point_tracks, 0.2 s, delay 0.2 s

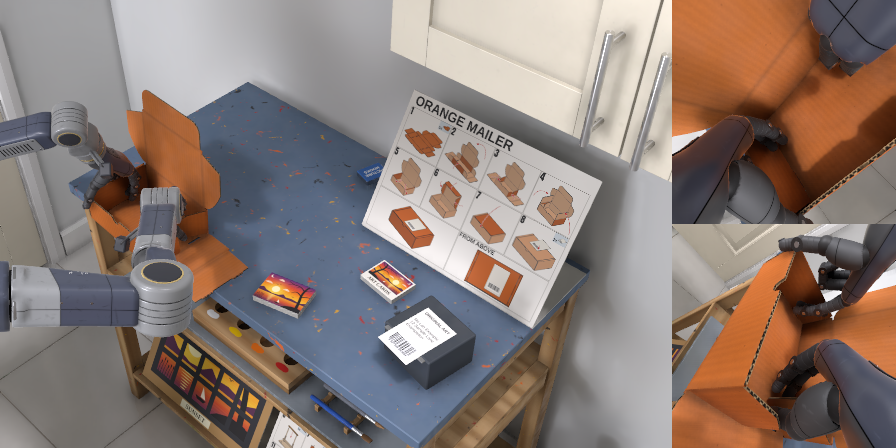R -320 14 1807, 32 49 81, -58 -57 58, 12, tips 16 32 125, 23 61 126, 6 58 124, -10 41 58, -22 40 52. L -472 -54 1853, -32 72 62, -72 23 -65, 86, tips 15 4 124, 24 -97 125, 6 -97 125, -10 -39 65, -22 -39 60. Base. Camera 2039, 0 -74 -68
0: (148.5, 199.8, 1.710)
1: (181.4, 234.5, 1.798)
2: (173.7, 225.4, 1.816)
3: (0.016, 0.032, 0.125)
4: (0.023, 0.061, 0.126)
5: (0.006, 0.058, 0.124)
6: (-0.010, 0.041, 0.058)
7: (-0.022, 0.040, 0.052)
10: (118.5, 153.1, 1.779)
11: (85.6, 202.7, 1.819)
12: (130.9, 191.9, 1.888)
13: (0.015, 0.004, 0.124)
14: (0.024, -0.097, 0.125)
15: (0.006, -0.097, 0.125)
16: (-0.010, -0.039, 0.065)
17: (-0.022, -0.039, 0.060)
base: (0.000, 0.000, 0.000)

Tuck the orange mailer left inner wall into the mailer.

0: (148.6, 198.4, 1.709)
1: (181.4, 233.3, 1.797)
2: (173.7, 224.1, 1.816)
4: (0.024, 0.061, 0.126)
5: (0.006, 0.060, 0.125)
6: (-0.010, 0.040, 0.063)
7: (-0.022, 0.039, 0.058)
10: (120.1, 157.5, 1.790)
11: (86.4, 206.7, 1.826)
12: (130.3, 197.7, 1.895)
13: (0.015, 0.000, 0.125)
15: (0.005, -0.098, 0.125)
16: (-0.011, -0.042, 0.068)
17: (-0.021, -0.039, 0.059)
